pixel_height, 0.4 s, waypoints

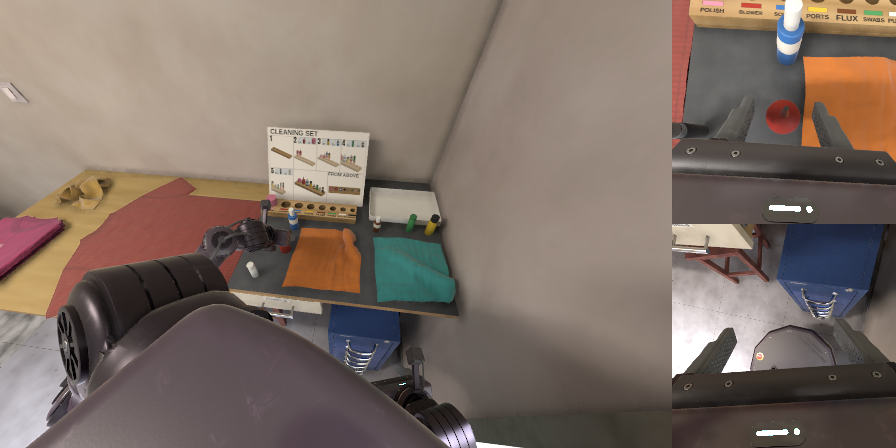R 99 624 87, -28 83 48, 96 23 17, 110. L -182 593 475, 11 78 62, 98 0 -18, 65. Base. Head 38 48. Camera 671, 0 75 67, 100 0 0

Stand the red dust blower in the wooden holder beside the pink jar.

R377373046500500500500 L283240042500500500500 B500500500
